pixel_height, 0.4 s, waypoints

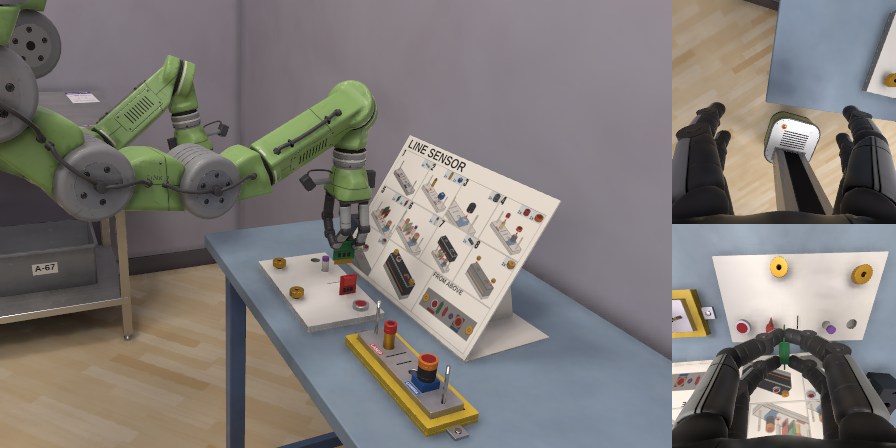R 44 485 1111, 1 100 0, -42 0 91, 0, tips 19 -5 144, 18 6 145, -18 11 146, -18 -10 146. L -261 492 1347, 21 98 -4, 57 -15 -81, 126, tips 18 74 147, 18 -74 147, -18 -74 147, -18 74 147. Base. Camera 598, 2 38 93, 100 -6 0

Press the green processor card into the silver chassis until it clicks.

R377260148501499499500t499517490i500472482m500467479r500534478 L202192106500500500500 B500500500
